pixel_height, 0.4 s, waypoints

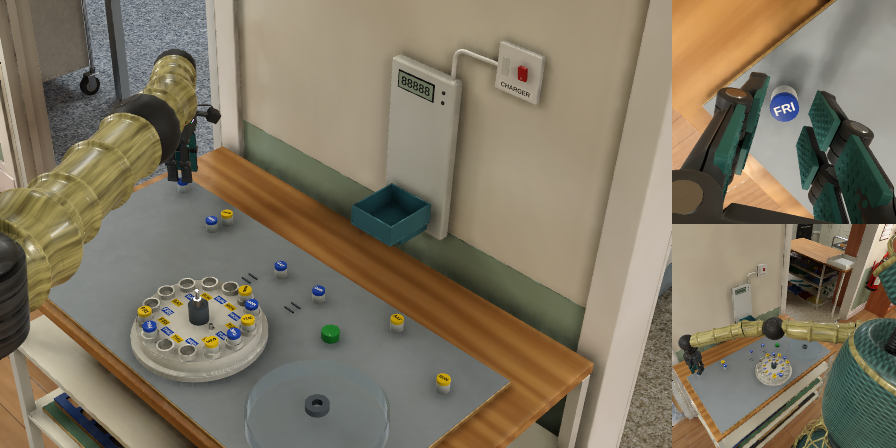R -304 1174 1844, 0 100 0, -14 0 -99, 34. Base. Camera 1243, 1 58 81, 100 -2 0

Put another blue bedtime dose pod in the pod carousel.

R181175049500500500500 B500500500
